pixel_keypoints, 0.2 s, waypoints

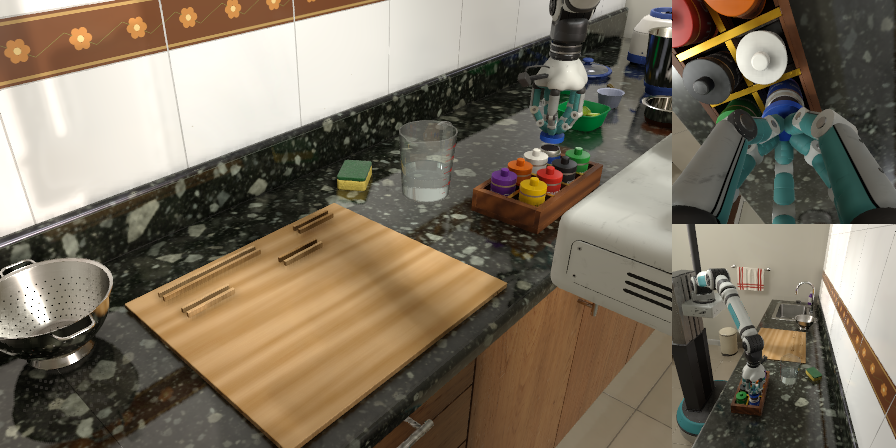R 469 -210 1304, 3 87 50, 49 -45 75, 9, tips 0 -12 147, 12 -4 146, 8 10 147, -7 10 147, -12 -4 146. Base. Camera 1463, -3 -86 -50

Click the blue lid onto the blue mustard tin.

R722285507712369510714364504t500517490i479507485m485482485r514480484l520505486
